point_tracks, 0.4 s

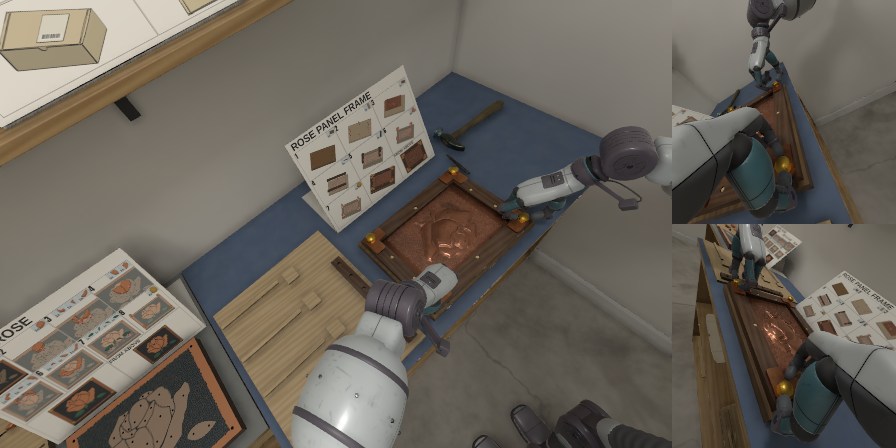R 489 -17 822, 12 50 86, -98 -6 17, 15, tips 24 33 133, 26 83 135, 9 54 91. L 236 180 751, 20 49 85, -65 72 -26, 14, tips 24 -33 133, 26 -82 135, 9 -54 91. Base. Camera 1607, -16 -52 -84
0: (541.3, 189.3, 0.719)
1: (528.2, 216.8, 0.819)
2: (513.9, 216.1, 0.825)
3: (0.024, 0.033, 0.133)
4: (0.026, 0.083, 0.135)
5: (0.009, 0.054, 0.091)
10: (437.4, 281.3, 0.648)
11: (429.2, 303.4, 0.746)
12: (437.3, 292.3, 0.755)
13: (0.024, -0.033, 0.133)
14: (0.026, -0.082, 0.135)
15: (0.009, -0.054, 0.091)
base: (0.000, 0.000, 0.000)

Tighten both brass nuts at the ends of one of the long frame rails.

0: (539.9, 188.0, 0.721)
1: (525.7, 214.4, 0.823)
2: (514.6, 219.3, 0.819)
3: (0.025, 0.033, 0.133)
4: (0.025, 0.083, 0.135)
5: (0.009, 0.054, 0.092)
10: (438.4, 283.2, 0.646)
11: (432.5, 305.7, 0.742)
12: (433.2, 291.5, 0.757)
13: (0.025, -0.033, 0.133)
14: (0.025, -0.082, 0.135)
15: (0.009, -0.055, 0.093)
